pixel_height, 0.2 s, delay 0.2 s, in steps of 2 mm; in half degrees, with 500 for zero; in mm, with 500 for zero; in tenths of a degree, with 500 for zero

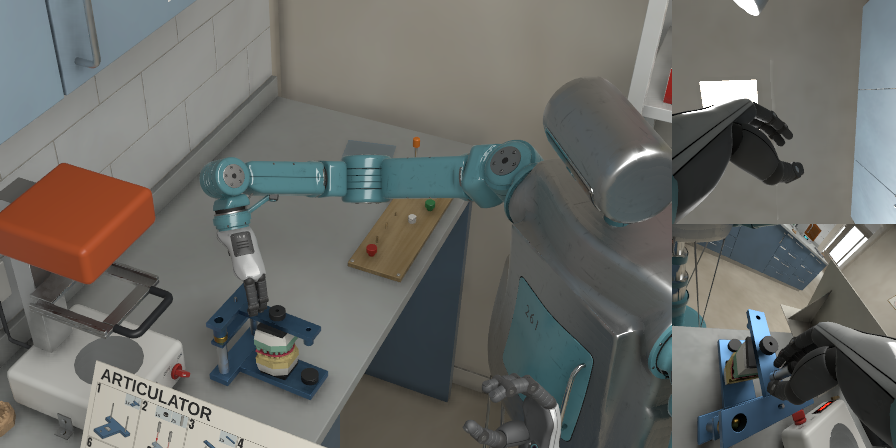R -143 1143 1234, 1 100 0, 28 0 -96, 20, tips 15 29 124, 23 64 125, 7 65 125. L 176 864 745, -81 -52 -28, -45 84 -29, 36, tips 15 -21 124, 24 -72 126, 6 -72 125. Base. Camera 2207, 0 62 79, 100 0 0

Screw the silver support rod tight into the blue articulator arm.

R252300532500501501490t500502500i500493500m500491500 L484409672 B500500500
